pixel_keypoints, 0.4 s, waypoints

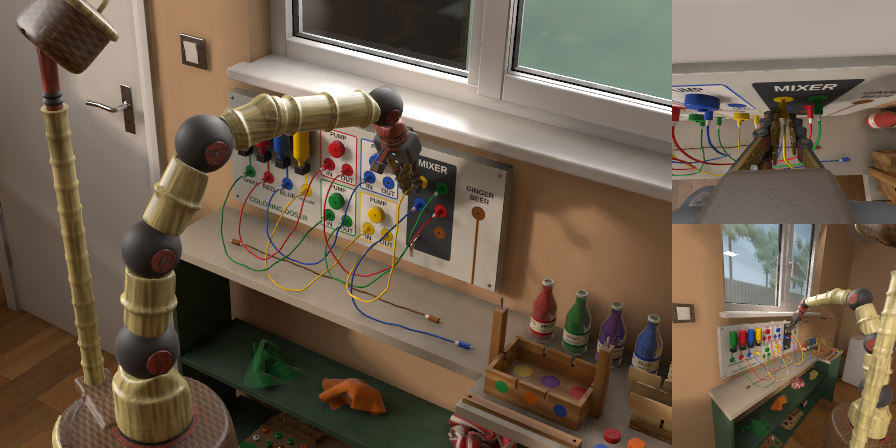R 177 -92 2262, 28 55 79, 82 28 -49, 13. Base. Camera 1346, 0 -87 -50

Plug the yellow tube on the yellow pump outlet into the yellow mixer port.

R563395500571438500580442501 B500500500
